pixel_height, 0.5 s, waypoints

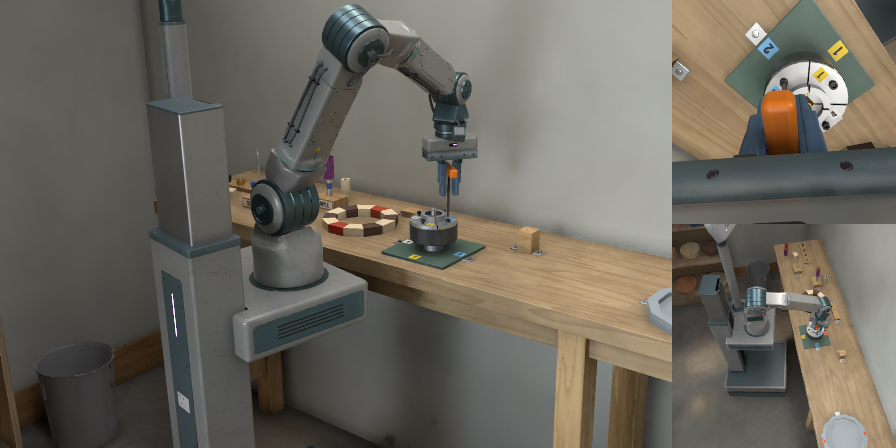R 226 567 1878, -1 100 0, -98 -1 -18, 17. Base. Camera 720, -1 32 95, 100 4 0

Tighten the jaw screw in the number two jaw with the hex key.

R448188154501379500483 B500500500
